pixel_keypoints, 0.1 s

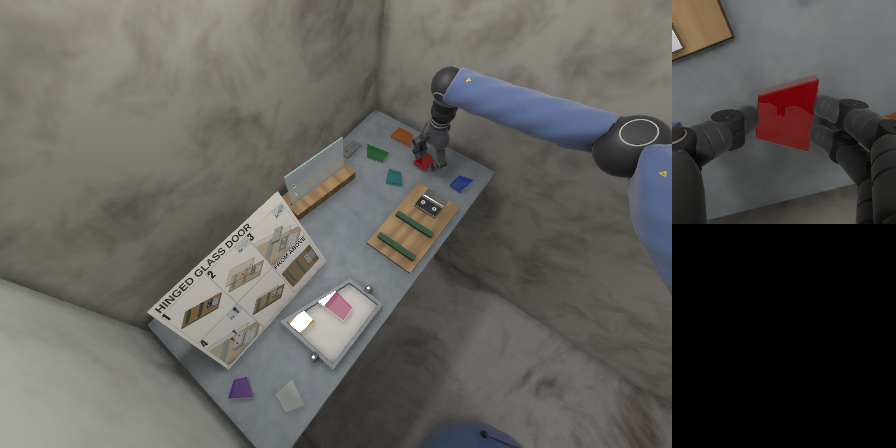R 335 -232 1198, 3 48 88, -47 -77 44, 46, tips 0 -34 176, 15 34 178, -15 34 178. Base. Camera 990, -4 -48 -88

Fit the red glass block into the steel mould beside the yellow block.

R594368460592412466583398461t500517495i500486497m500486497 B500500500
